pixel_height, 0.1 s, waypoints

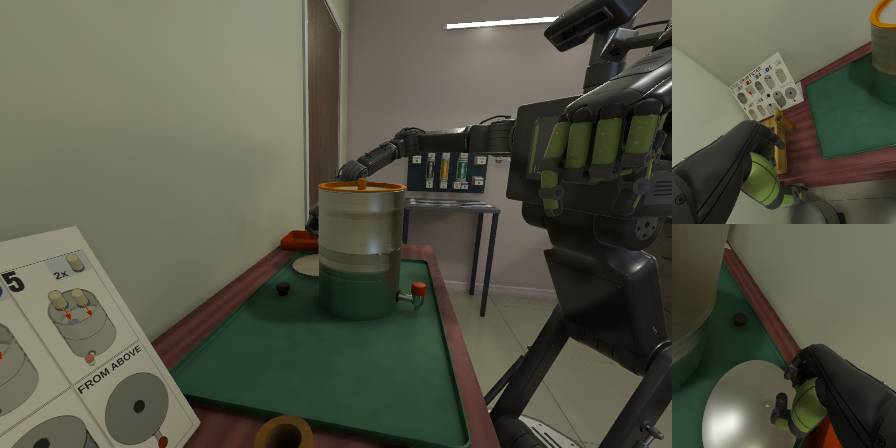R -38 252 890, 0 100 0, -96 0 -28, 11, tips 17 28 106, 17 65 108, 6 43 74, -10 40 66, -21 39 60. L 250 43 291, 0 100 0, 99 0 11, 40, tips 15 -9 124, 14 -85 126, 6 -43 74, -10 -40 66, -21 -39 60. Base. Camera 359, 0 23 97, 100 -1 0

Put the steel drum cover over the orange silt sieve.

R322248063499508500501t500500500i500500500m500501500r500500500l500500500 L589201316500500500499t501500500i500500500m500500500r500499500l501500499 B500500500
